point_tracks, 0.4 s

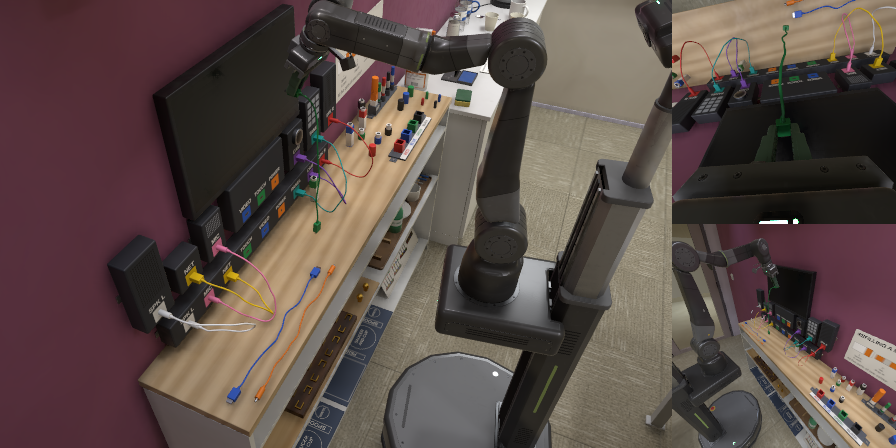R -94 -312 1250, -38 53 76, -48 59 -65, 19. Base. Camera 1113, 0 -74 -67
0: (312.2, 45.4, 1.159)
1: (298.4, 82.6, 1.263)
2: (289.4, 89.9, 1.238)
base: (0.000, 0.000, 0.000)

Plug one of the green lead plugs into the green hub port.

0: (330.9, 35.1, 1.197)
1: (310.4, 76.3, 1.284)
2: (308.5, 80.4, 1.270)
base: (0.000, 0.000, -0.001)
